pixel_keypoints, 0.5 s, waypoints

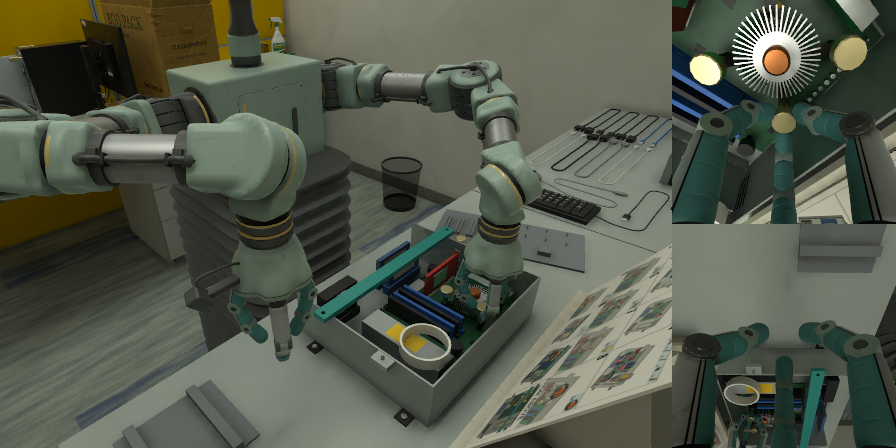R -71 140 550, 2 86 51, -26 -49 83, 32, tips 0 -24 147, 21 12 147, -21 12 147. L 259 145 766, 3 86 51, 92 -22 33, 18, tips 0 17 146, 15 -9 146, -14 -8 146. Base. Camera 587, -2 -86 -51

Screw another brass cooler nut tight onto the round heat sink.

R433548500446686503440646497t500500500i500500500m500500500 L640532522652623486639621517t500484492i482513489m519510488 B500500500
